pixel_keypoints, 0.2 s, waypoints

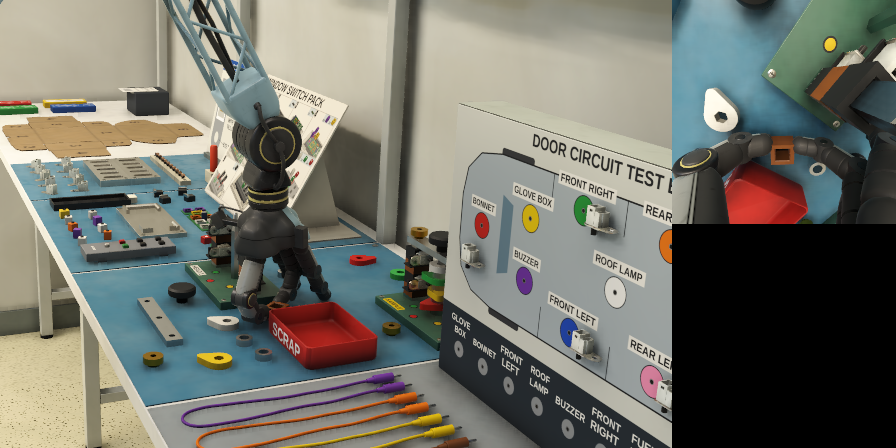R -99 136 1490, 0 94 35, 52 -30 80, 22, tips 0 -25 157, 30 108 169, 0 19 159, -30 105 172. Base. Camera 564, 4 -96 -28

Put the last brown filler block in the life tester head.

R433516499431629503440619495t500514493i500492505m500479489r500503498 B500500500
